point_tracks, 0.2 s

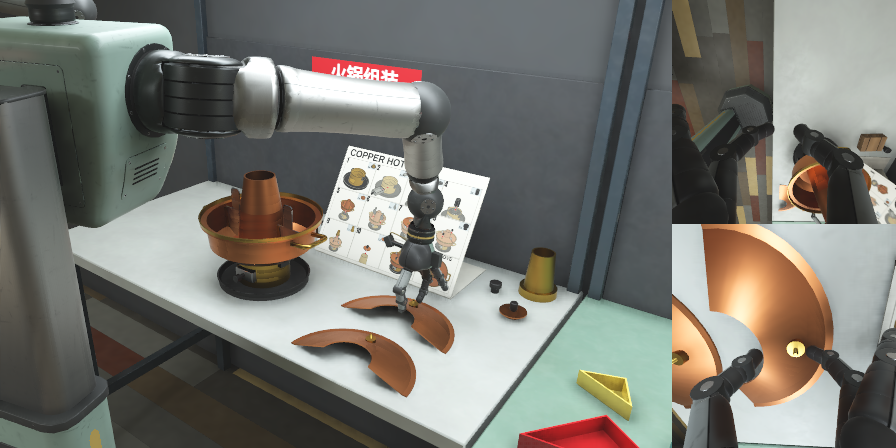R 169 171 1373, -8 94 34, 66 -20 72, 50, tips 0 -34 145, 23 103 129, 0 33 147, -23 102 129. L -562 -189 1472, 0 91 41, 63 -32 71, 21, tips 0 20 145, 23 -102 129, 0 -19 146, -23 -103 129. Base. Camera 748, 1 -92 -40
0: (417.5, 250.0, 1.333)
1: (401.5, 304.0, 1.348)
2: (419.3, 295.0, 1.398)
3: (0.000, -0.034, 0.145)
4: (0.023, 0.103, 0.129)
5: (0.000, 0.033, 0.147)
6: (-0.023, 0.102, 0.129)
10: (93.2, 94.4, 1.422)
11: (108.9, 142.3, 1.486)
12: (93.4, 146.2, 1.457)
13: (0.000, 0.020, 0.145)
14: (0.023, -0.102, 0.129)
15: (0.000, -0.019, 0.146)
16: (-0.023, -0.103, 0.129)
base: (0.000, 0.000, 0.000)

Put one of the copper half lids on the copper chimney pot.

0: (417.5, 250.0, 1.333)
1: (401.3, 304.1, 1.347)
2: (419.5, 294.9, 1.399)
3: (0.000, -0.035, 0.145)
5: (0.000, 0.034, 0.147)
10: (93.3, 94.3, 1.422)
11: (109.0, 142.2, 1.486)
12: (93.4, 146.1, 1.457)
